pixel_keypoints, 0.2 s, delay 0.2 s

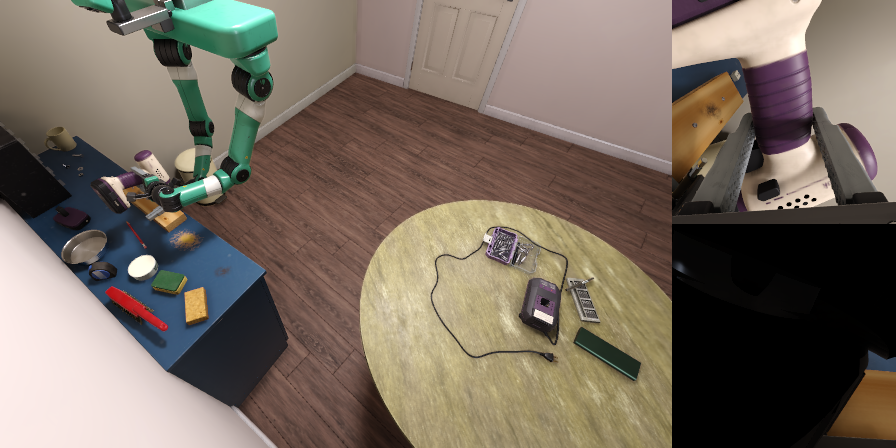R -731 -27 1223, -60 63 -50, -80 -46 38, 1. L -717 -167 1119, -78 -38 50, 6 -84 -54, 51. Base. Camera 1017, -2 -62 -78

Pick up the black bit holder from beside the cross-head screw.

R340462498316491497311485500 L315443493298416496302439491 B500500500
